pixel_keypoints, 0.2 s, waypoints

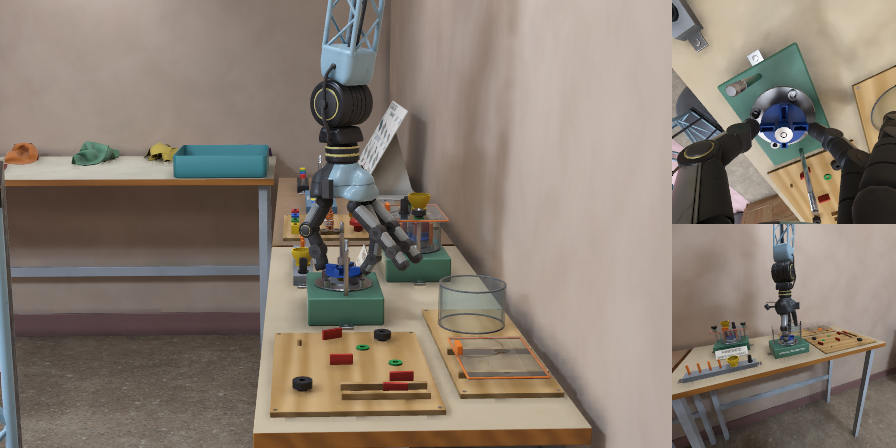R 14 64 1682, 2 98 18, 89 7 -45, 65, tips 0 -45 176, 30 124 157, 0 43 178, -30 125 157. Camera 484, 0 -98 -20

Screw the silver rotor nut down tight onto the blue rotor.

R506453500490550497524555502t500506499i500495504m500490499r500493506
